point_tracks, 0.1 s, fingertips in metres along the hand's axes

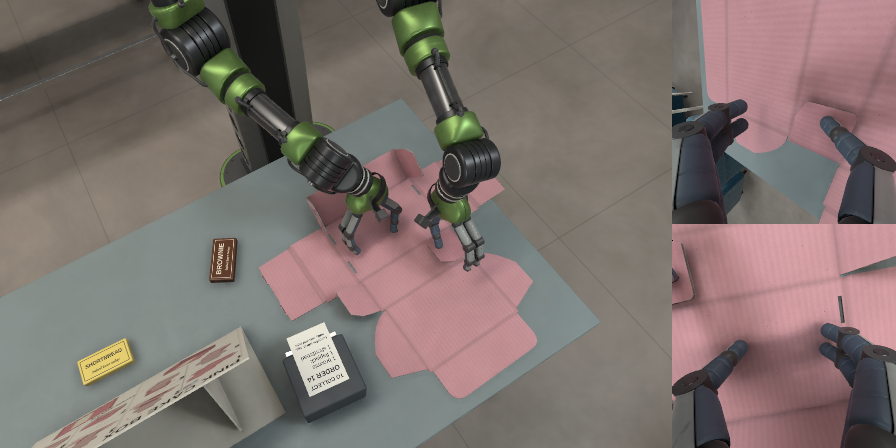R 81 26 1105, 17 74 65, -89 40 -22, 80, tips 0 -49 145, 12 48 147, -12 47 146. L 241 57 1046, 21 83 51, -50 -36 79, 80, tips 0 50 145, 12 -48 146, -12 -48 146. Base. Camera 1004, -4 -48 -87
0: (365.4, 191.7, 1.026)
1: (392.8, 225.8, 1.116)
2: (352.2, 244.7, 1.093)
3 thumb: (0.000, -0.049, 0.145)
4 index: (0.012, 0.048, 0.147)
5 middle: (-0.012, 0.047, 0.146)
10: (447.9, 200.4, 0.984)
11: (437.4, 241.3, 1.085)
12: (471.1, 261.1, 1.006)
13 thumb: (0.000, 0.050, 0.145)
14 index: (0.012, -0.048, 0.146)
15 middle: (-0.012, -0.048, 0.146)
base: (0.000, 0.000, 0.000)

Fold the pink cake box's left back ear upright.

0: (365.0, 195.1, 1.038)
1: (388.9, 229.8, 1.127)
2: (355.0, 245.8, 1.107)
3 thumb: (0.000, -0.048, 0.146)
5 middle: (-0.012, 0.033, 0.148)
10: (448.5, 201.4, 0.985)
11: (437.9, 242.2, 1.086)
12: (471.4, 261.9, 1.008)
13 thumb: (0.000, 0.049, 0.146)
14 index: (0.012, -0.047, 0.147)
15 middle: (-0.012, -0.048, 0.147)
